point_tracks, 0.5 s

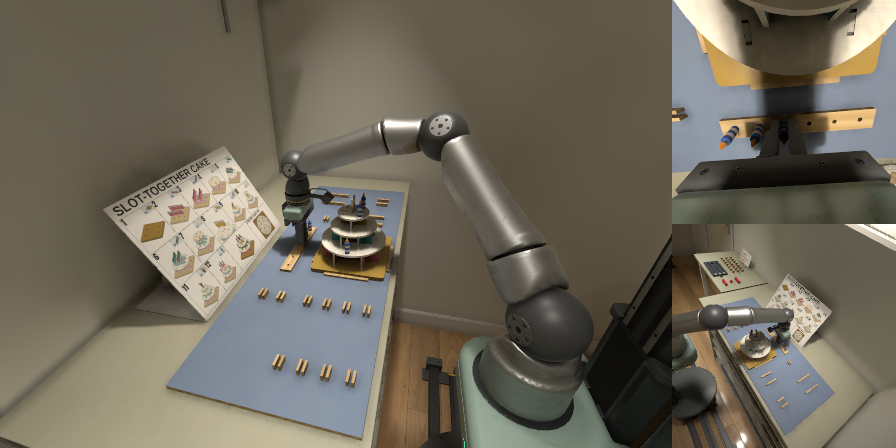R -99 44 904, 3 87 50, -25 49 -84, 11. Base. Camera 518, -3 -86 -50
0: (297.6, 201.0, 0.844)
1: (303.0, 235.4, 0.917)
2: (299.3, 241.0, 0.891)
base: (0.000, 0.000, 0.000)

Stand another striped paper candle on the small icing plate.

0: (307.2, 178.2, 0.790)
1: (311.5, 217.5, 0.859)
2: (309.1, 221.1, 0.841)
